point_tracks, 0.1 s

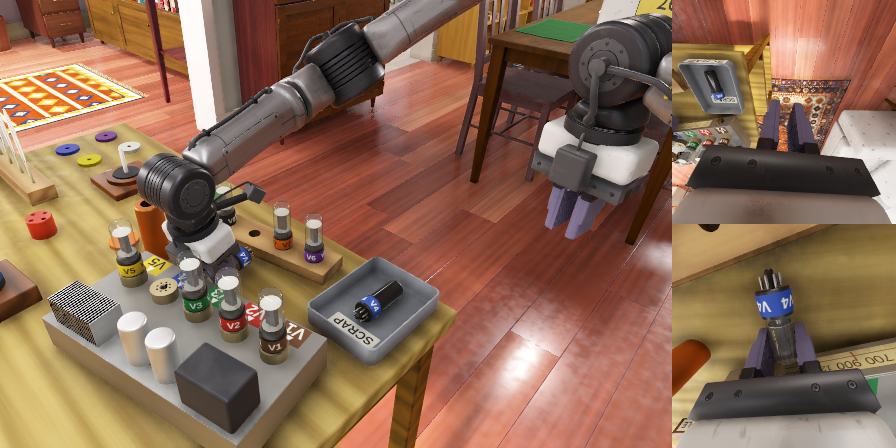R -182 73 750, 12 70 70, 79 36 -50, 27. L 258 -6 541, -2 82 57, 62 46 -64, 14. Base. Camera 519, 2 -82 -57
0: (189.5, 215.2, 0.666)
1: (205.6, 264.8, 0.762)
2: (226.1, 277.3, 0.739)
10: (605.8, 114.3, 0.473)
11: (583.8, 224.6, 0.530)
12: (555.6, 210.8, 0.552)
base: (0.000, 0.000, 0.000)

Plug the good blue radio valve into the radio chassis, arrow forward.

0: (197.0, 191.4, 0.660)
1: (207.1, 249.4, 0.749)
2: (223.0, 259.9, 0.731)
10: (605.4, 114.2, 0.473)
11: (583.4, 224.4, 0.530)
12: (555.3, 210.6, 0.552)
